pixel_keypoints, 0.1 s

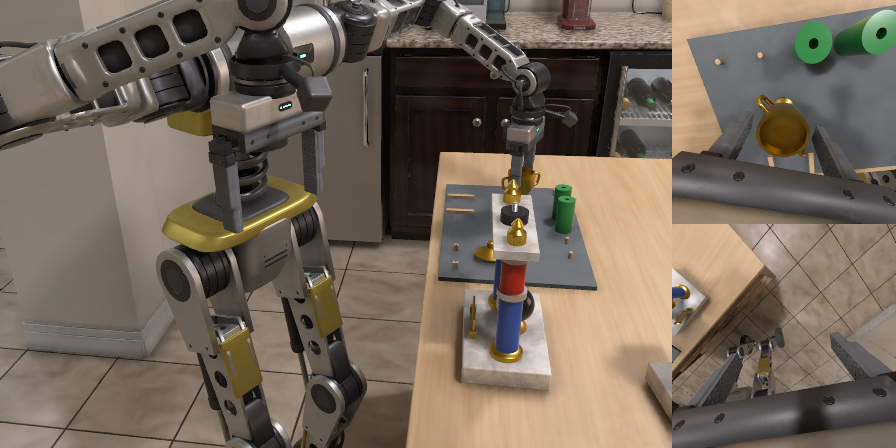R -65 -26 741, 3 90 44, -65 35 -68, 110. L 400 -105 1505, 3 90 44, -51 39 -76, 74. Camera 668, -3 -90 -44

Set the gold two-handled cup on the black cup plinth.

R430297500 L688346500677436503689416498
